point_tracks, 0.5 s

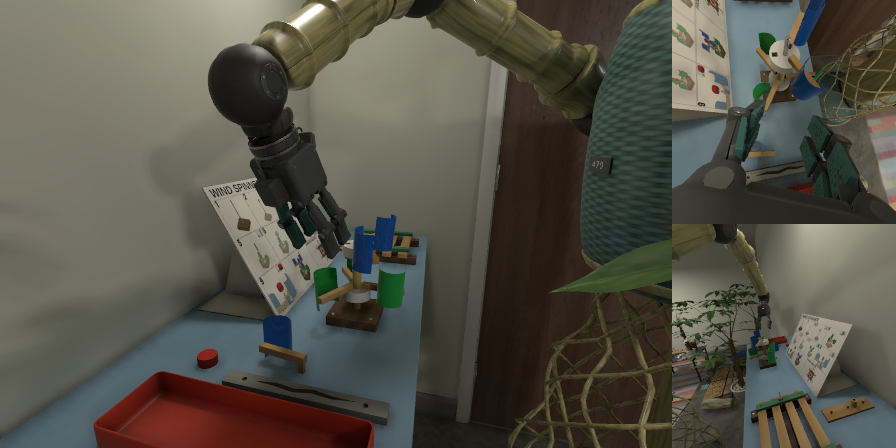R -27 18 505, 31 75 59, 77 16 -61, 58. Base. Camera 344, 0 -97 -23
0: (286.9, 168.8, 0.435)
1: (300.0, 230.1, 0.529)
2: (337.4, 239.3, 0.481)
base: (0.000, 0.000, 0.000)

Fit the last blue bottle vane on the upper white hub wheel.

0: (245.9, 206.2, 0.495)
1: (281.9, 265.5, 0.564)
2: (272.8, 286.9, 0.478)
